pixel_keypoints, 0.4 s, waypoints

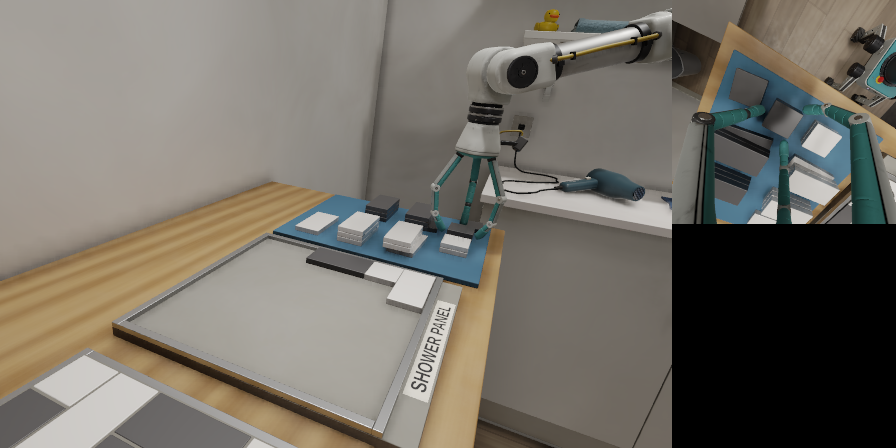R 251 5 802, -8 93 36, -40 30 -87, 66, tips 0 -40 200, 34 20 200, -34 20 200. Base. Camera 303, 8 -93 -36

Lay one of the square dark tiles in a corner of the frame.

R636417501625496499621514505t500503500i497498500m503498500 B500500500
